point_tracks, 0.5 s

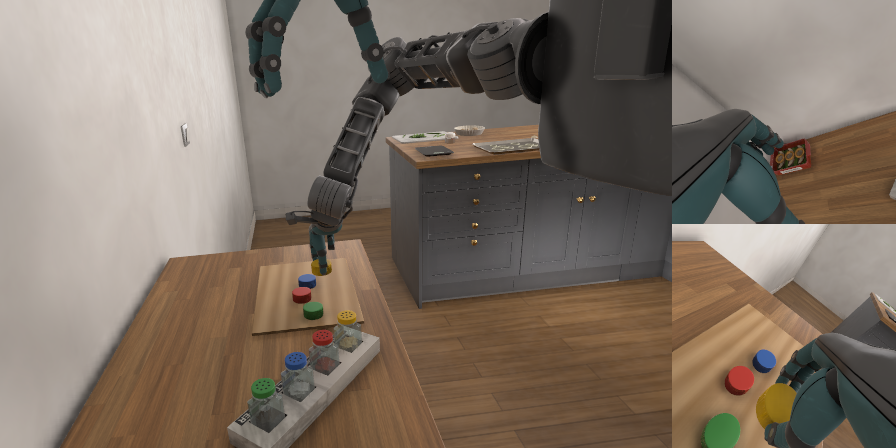R -35 95 1079, 6 93 35, -17 -34 92, 39, tips 15 21 124, 24 75 125, 6 75 125, -10 43 56. L -10 -139 426, 6 94 35, 90 -21 39, 96, tips 15 12 123, 21 -106 124, 4 -106 125, -13 -107 122. Base. Camera 591, -6 -94 -35
0: (316.7, 215.3, 1.037)
1: (322.2, 268.6, 1.052)
2: (318.6, 258.1, 1.106)
3: (0.015, 0.021, 0.124)
4: (0.024, 0.075, 0.125)
5: (0.006, 0.075, 0.125)
6: (-0.010, 0.043, 0.056)
10: (313.5, -75.6, 0.385)
11: (377.6, 69.4, 0.449)
12: (264.2, 79.4, 0.404)
13: (0.015, 0.012, 0.123)
14: (0.021, -0.106, 0.124)
15: (0.004, -0.106, 0.125)
16: (-0.013, -0.107, 0.122)
base: (0.000, 0.000, 0.000)

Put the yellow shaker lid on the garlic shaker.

0: (333.5, 232.5, 0.909)
1: (340.5, 290.9, 0.931)
2: (333.7, 281.7, 0.970)
3: (0.018, 0.052, 0.114)
4: (0.022, 0.058, 0.121)
5: (0.006, 0.059, 0.120)
6: (-0.010, 0.042, 0.056)
10: (313.5, -75.7, 0.385)
11: (377.6, 69.4, 0.449)
12: (264.2, 79.3, 0.404)
